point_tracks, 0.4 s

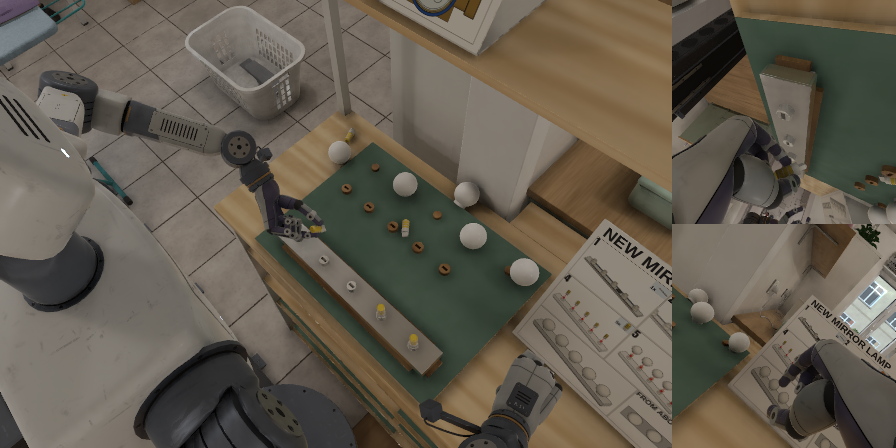R 306 245 854, 38 11 92, 45 -89 -8, 13, tips 15 27 124, 15 67 126, 6 44 74, -10 40 66, -21 39 59. L -44 8 1079, 93 35 -9, 30 -89 -34, 3, tips 18 -34 124, 16 -60 125, 7 -44 66, -10 -42 59, -21 -40 53. Base. Camera 1022, -12 -51 -85
0: (517.2, 385.3, 0.744)
1: (516.3, 380.9, 0.855)
2: (526.0, 363.4, 0.853)
3: (0.015, 0.027, 0.124)
4: (0.015, 0.067, 0.126)
5: (0.006, 0.044, 0.074)
6: (-0.010, 0.040, 0.066)
7: (-0.021, 0.039, 0.059)
10: (260.7, 206.5, 1.091)
11: (315.3, 222.0, 1.075)
12: (312.1, 231.7, 1.083)
13: (0.018, -0.034, 0.124)
14: (0.016, -0.060, 0.125)
15: (0.007, -0.044, 0.066)
16: (-0.010, -0.042, 0.059)
17: (-0.021, -0.040, 0.053)
base: (0.000, 0.000, 0.000)

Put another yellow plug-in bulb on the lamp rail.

0: (517.2, 385.1, 0.744)
1: (516.3, 380.8, 0.856)
2: (526.0, 363.3, 0.853)
7: (-0.022, 0.039, 0.059)
10: (247.6, 209.7, 1.078)
11: (304.8, 220.8, 1.086)
12: (302.2, 230.0, 1.085)
13: (0.018, -0.039, 0.123)
14: (0.017, -0.054, 0.123)
17: (-0.021, -0.040, 0.054)
